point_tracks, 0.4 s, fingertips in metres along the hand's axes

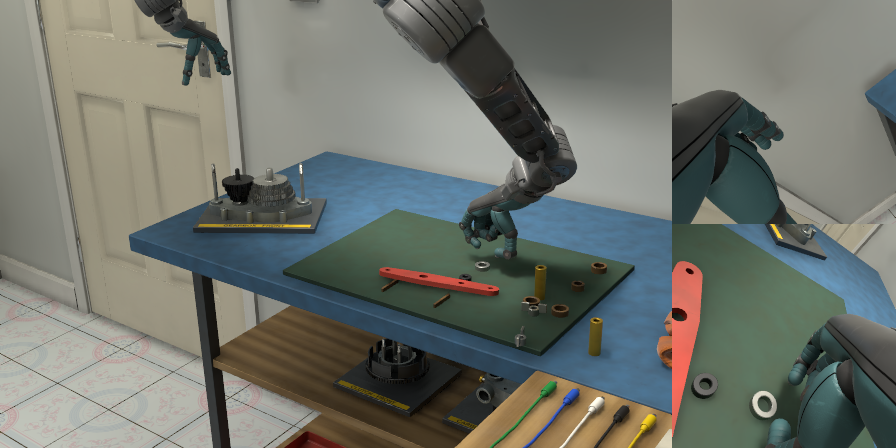R 257 51 1523, 4 92 38, -61 -28 74, 21, tips 17 22 106, 17 72 107, 6 44 74, -10 40 66. L -299 -343 2085, 5 92 39, -70 31 -65, 96, tips 15 12 123, 21 -106 124, 4 -106 125, -13 -107 122. Base. Camera 1473, -5 -92 -38
0: (489.0, 186.5, 1.478)
1: (496.6, 257.1, 1.508)
2: (478.8, 249.9, 1.538)
3 thumb: (0.017, 0.022, 0.106)
4 index: (0.017, 0.072, 0.107)
5 middle: (0.006, 0.044, 0.074)
6 ring: (-0.010, 0.040, 0.066)
10: (199.6, 21.7, 2.039)
11: (185.1, 79.3, 2.048)
12: (224.8, 69.1, 2.123)
13 thumb: (0.015, 0.012, 0.123)
14 index: (0.021, -0.106, 0.124)
15 middle: (0.004, -0.106, 0.125)
16 ring: (-0.013, -0.107, 0.122)
base: (0.000, 0.000, 0.000)

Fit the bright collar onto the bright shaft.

0: (483.2, 203.6, 1.486)
1: (491.3, 273.4, 1.516)
2: (473.6, 266.0, 1.546)
4 index: (0.016, 0.072, 0.107)
10: (199.5, 21.6, 2.039)
11: (184.9, 79.3, 2.048)
12: (224.7, 69.0, 2.123)
